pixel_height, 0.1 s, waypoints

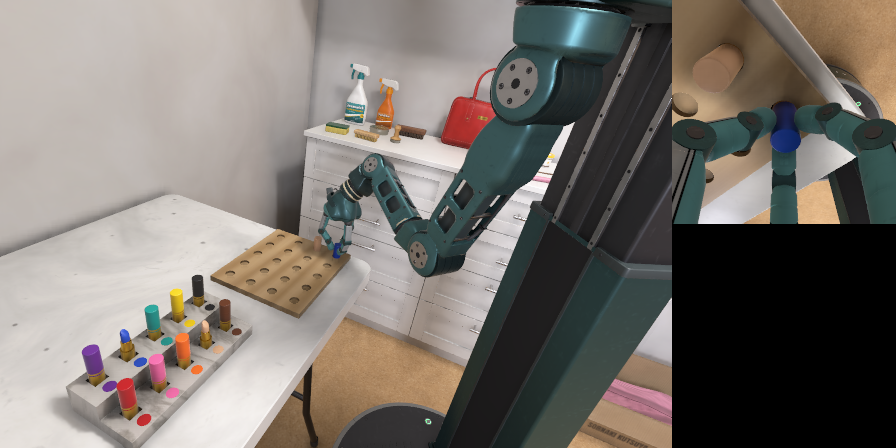R 67 504 851, 0 100 0, 99 0 -12, 18, tips 0 -16 153, 15 9 153, -16 9 153. Base. Camera 551, 6 46 89, 99 -12 0

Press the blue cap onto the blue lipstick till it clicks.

R337242057500499500482t500520488i476486483m525486483 B500500500
